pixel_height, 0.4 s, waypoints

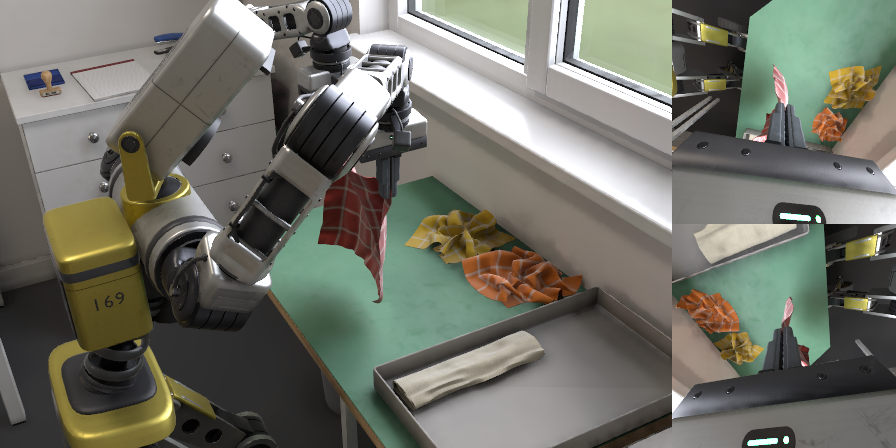R 53 590 1115, -1 100 9, -92 2 -39, 2. L -30 564 1294, 0 100 0, 87 0 49, 2. Base. Camera 875, -3 50 86, 100 5 0

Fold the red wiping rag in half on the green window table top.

R385188288494497499498 L332137299500508500498 B500500500
